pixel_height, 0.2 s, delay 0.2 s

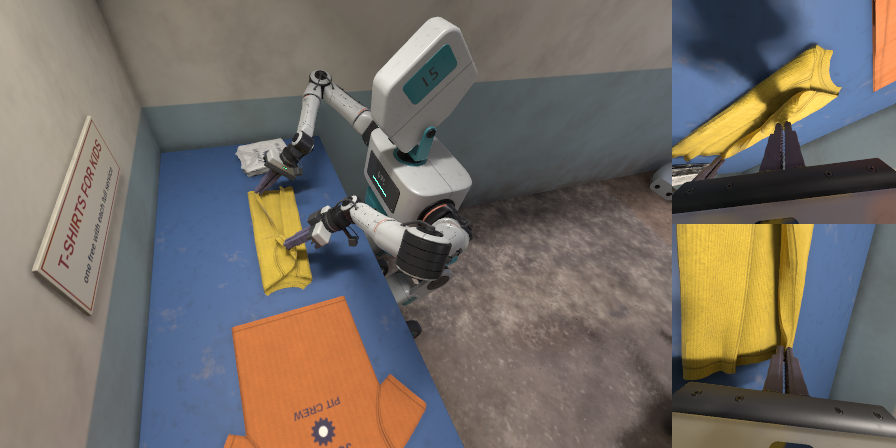R -227 823 858, -63 76 -17, -73 -65 -20, 4. L -86 782 585, -71 70 5, -21 -15 -97, 4. Base. Camera 858, 6 76 65, 100 -8 0

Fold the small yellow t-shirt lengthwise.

R260191025496500511496 L293249037499500505502
